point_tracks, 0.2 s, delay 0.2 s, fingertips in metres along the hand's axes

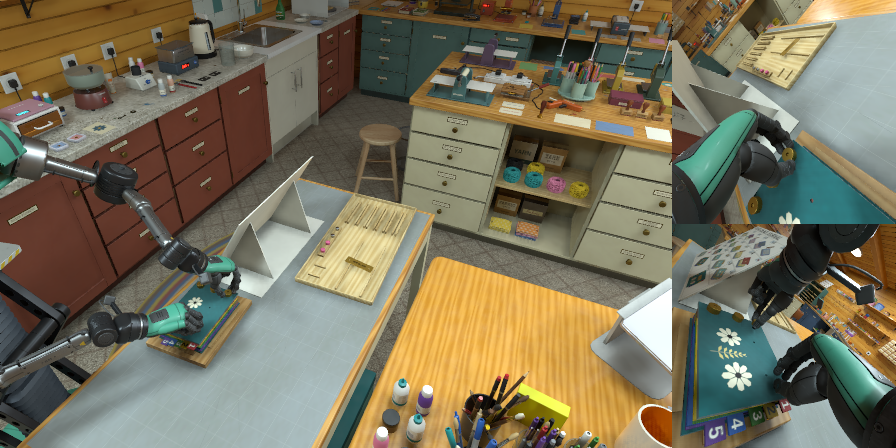R -368 268 1109, 35 58 73, 76 -64 14, 2, tips 15 39 124, 23 56 126, 6 56 126, -10 40 66, -21 39 60. L -304 188 1216, -1 79 61, -72 42 -55, 13, tips 14 -31 124, 24 -60 125, 6 -60 125, -10 -41 62, -21 -40 56. Base. Camera 977, 1 -79 -61
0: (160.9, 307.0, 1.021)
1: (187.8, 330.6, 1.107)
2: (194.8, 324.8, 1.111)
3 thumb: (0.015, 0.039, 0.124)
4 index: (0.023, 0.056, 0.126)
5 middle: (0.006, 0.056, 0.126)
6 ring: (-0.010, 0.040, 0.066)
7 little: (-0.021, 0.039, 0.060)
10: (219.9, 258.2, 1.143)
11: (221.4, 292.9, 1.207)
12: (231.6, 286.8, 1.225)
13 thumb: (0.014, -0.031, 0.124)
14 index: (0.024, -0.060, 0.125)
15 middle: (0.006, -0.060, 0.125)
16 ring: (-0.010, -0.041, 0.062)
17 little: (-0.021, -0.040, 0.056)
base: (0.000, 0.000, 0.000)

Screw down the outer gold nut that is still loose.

0: (161.8, 309.4, 1.026)
1: (186.0, 334.8, 1.110)
2: (197.3, 325.5, 1.116)
3 thumb: (0.013, 0.026, 0.126)
4 index: (0.023, 0.055, 0.125)
5 middle: (0.006, 0.055, 0.126)
6 ring: (-0.010, 0.041, 0.066)
10: (220.1, 259.0, 1.141)
11: (225.3, 292.9, 1.208)
12: (227.5, 287.7, 1.224)
13 thumb: (0.016, -0.044, 0.121)
14 index: (0.023, -0.056, 0.124)
15 middle: (0.005, -0.054, 0.123)
16 ring: (-0.010, -0.041, 0.058)
17 little: (-0.021, -0.041, 0.053)
